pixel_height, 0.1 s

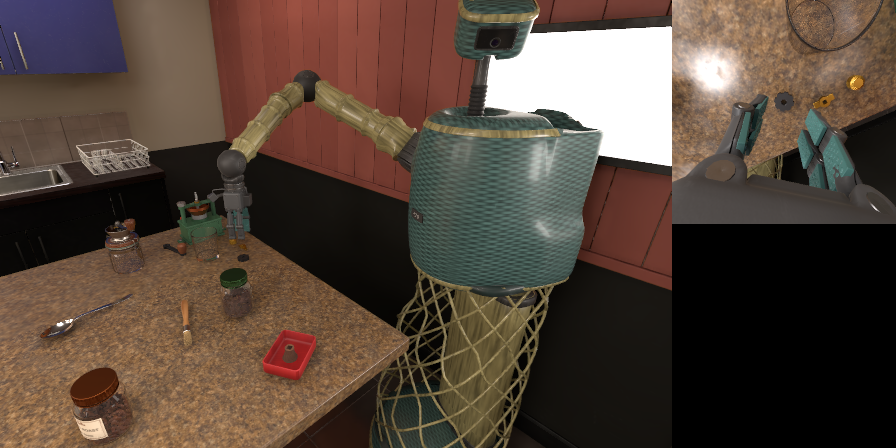R -327 523 1100, -1 100 0, 6 0 100, 52. Base. Camera 637, 0 41 91, 100 0 0

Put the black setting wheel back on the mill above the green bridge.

R240238080500462500500 B500500500
